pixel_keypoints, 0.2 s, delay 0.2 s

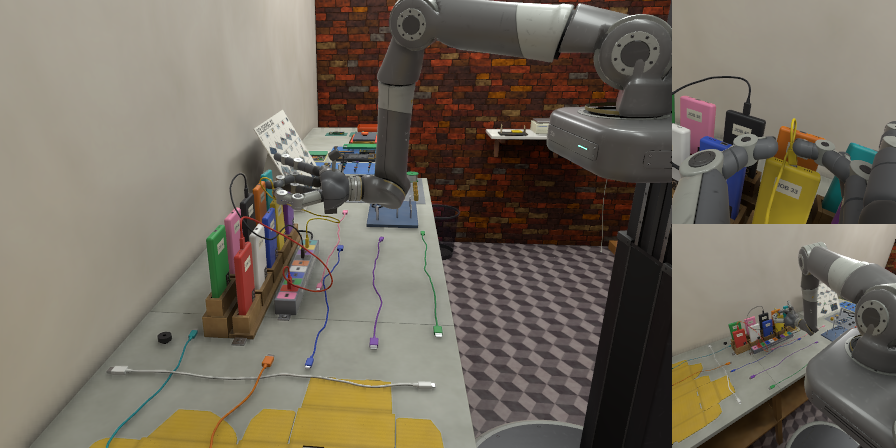R -144 -82 1234, -99 1 -14, -13 -50 86, 17, tips 0 -19 158, 30 125 157, 0 21 160, -30 88 180. Base. Camera 1338, -1 -94 -34

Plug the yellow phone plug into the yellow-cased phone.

R488443510439446520439441508t500500499i500500500m500494500r500565438 B500500500
